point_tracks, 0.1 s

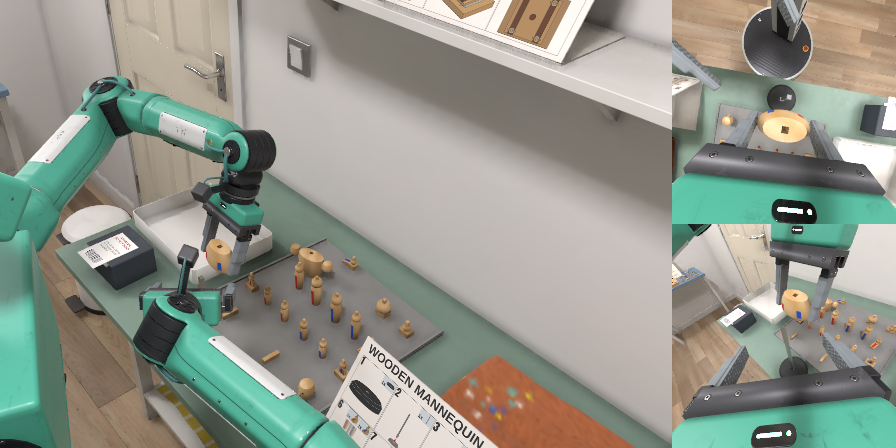R -236 110 1034, -6 -15 99, 100 2 6, 110. L -209 59 1123, -30 87 38, -67 -48 57, 74. Base. Camera 1795, 5 -80 -60
0: (179.6, 310.2, 0.915)
1: (153.8, 288.7, 1.030)
2: (232.7, 289.7, 1.038)
10: (235.3, 196.7, 1.077)
11: (205.0, 242.7, 1.150)
12: (234.5, 269.2, 1.096)
base: (0.000, 0.000, 0.000)

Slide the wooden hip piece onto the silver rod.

10: (231.9, 198.5, 1.074)
11: (203.2, 245.9, 1.144)
12: (229.5, 269.7, 1.096)
